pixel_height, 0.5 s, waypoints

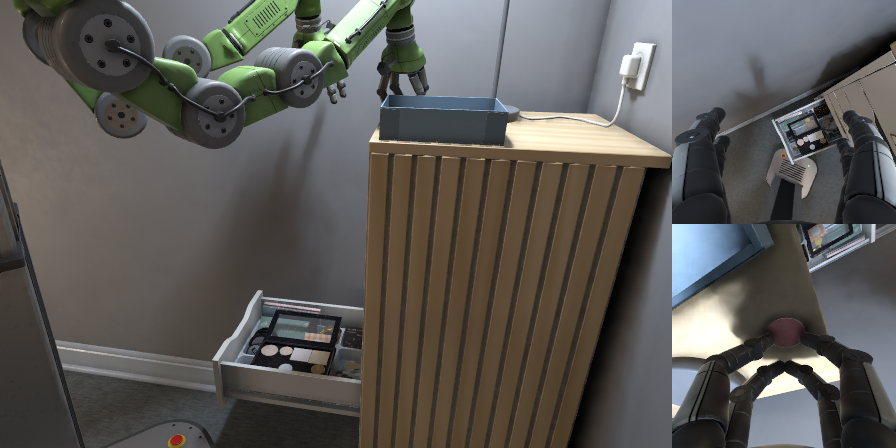R 164 174 1080, 18 95 26, -81 0 58, 27, tips 18 -17 146, 18 26 146, -18 6 146, -18 -5 146. L -52 149 1209, 7 94 35, 78 17 -60, 126, tips 18 74 147, 18 -74 147, -18 -74 147, -18 74 147. Camera 894, 0 40 92, 100 -1 0

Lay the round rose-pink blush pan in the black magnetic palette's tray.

R408090756500500500485t500501500i500496499m500494498r500505498 L314087746
